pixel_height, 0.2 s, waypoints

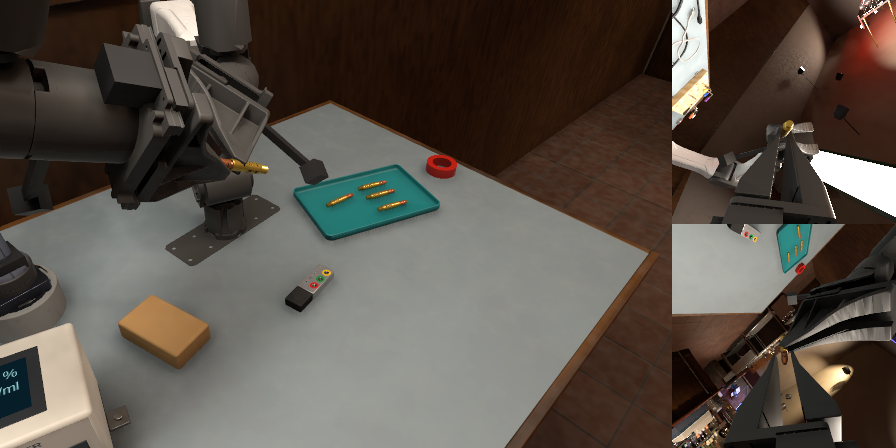R -93 223 357, 72 37 58, -40 -47 79, 19. L -76 234 383, -2 -14 -99, 52 -85 11, 9. Camera 527, 3 62 78, 100 -5 0

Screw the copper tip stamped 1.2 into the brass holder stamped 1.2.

R213167301468476471500 L238159292500500500495
